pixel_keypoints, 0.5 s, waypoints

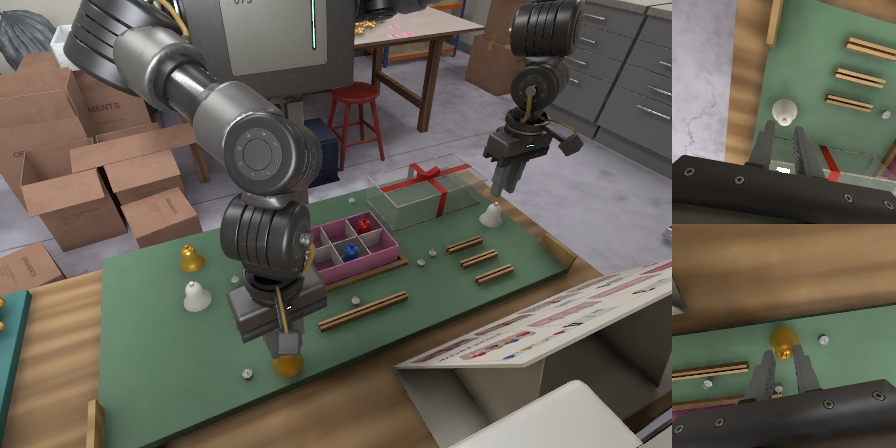R -71 165 524, 0 76 66, -88 32 -37, 24. L 330 -71 745, 0 75 66, -91 27 -30, 24. Base. Camera 540, 0 -75 -66

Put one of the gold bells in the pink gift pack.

R440583490455664483442673500 B500500500
